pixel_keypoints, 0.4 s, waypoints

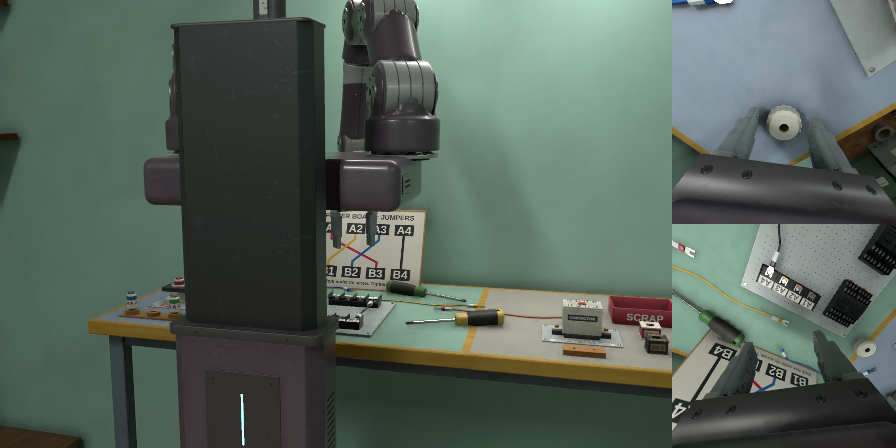R 41 40 1572, 0 99 15, -94 6 -35, 72. L -336 125 1760, 1 99 15, -91 7 -40, 63. Base. Camera 416, -1 -99 -15

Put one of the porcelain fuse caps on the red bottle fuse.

R517447500 L367503499352575500384570500 B500500500
